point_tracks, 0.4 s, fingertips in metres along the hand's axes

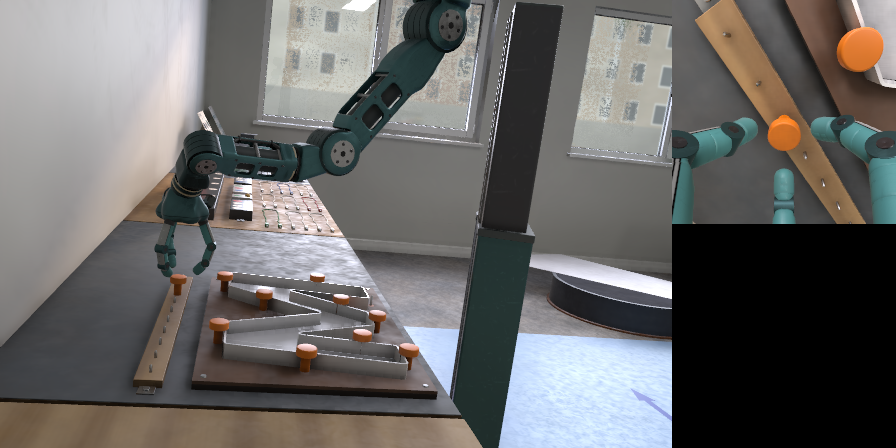R -307 82 1275, -11 98 19, 60 21 -77, 52, tips 0 -34 152, 30 17 153, -29 17 153. Base. Camera 422, 11 -98 -19
0: (182.1, 204.6, 1.253)
1: (170.7, 260.1, 1.303)
2: (185.9, 269.7, 1.248)
3 thumb: (0.000, -0.034, 0.152)
4 index: (0.030, 0.017, 0.153)
5 middle: (-0.029, 0.017, 0.153)
base: (0.000, 0.000, 0.000)

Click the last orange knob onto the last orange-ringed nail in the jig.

0: (181.8, 209.3, 1.255)
1: (171.5, 265.2, 1.301)
2: (184.6, 273.5, 1.254)
3 thumb: (0.000, -0.029, 0.152)
4 index: (0.025, 0.014, 0.153)
5 middle: (-0.024, 0.014, 0.153)
